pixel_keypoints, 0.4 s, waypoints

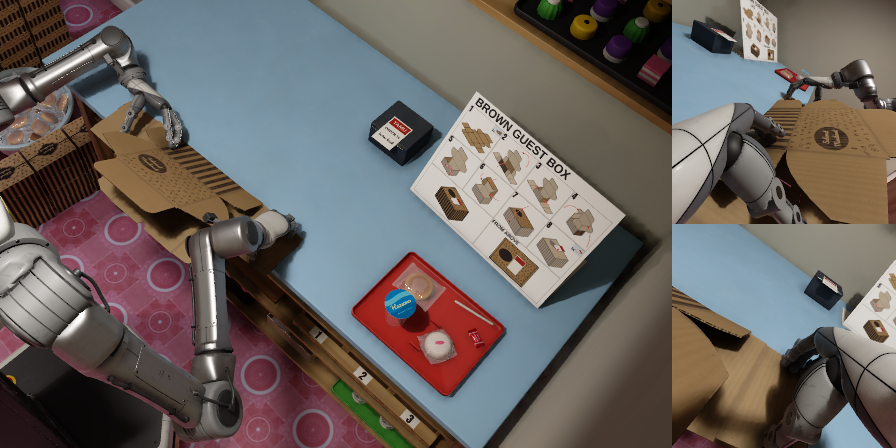R -161 40 1583, -11 45 89, 67 -62 40, 84, tips 10 0 134, 25 101 136, 7 101 135, -11 101 131. L -456 -205 1642, -16 99 -7, -99 -16 -5, 104, tips 9 10 133, 25 -112 135, 7 -113 135, -8 -116 130. Base. Camera 2213, 8 -50 -86

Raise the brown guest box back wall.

R432492505416544507443509503t501506501i500500500m499501501r500500500 L321304502286368500337383501t500500501i500500500m500501500r495506502 B500500500
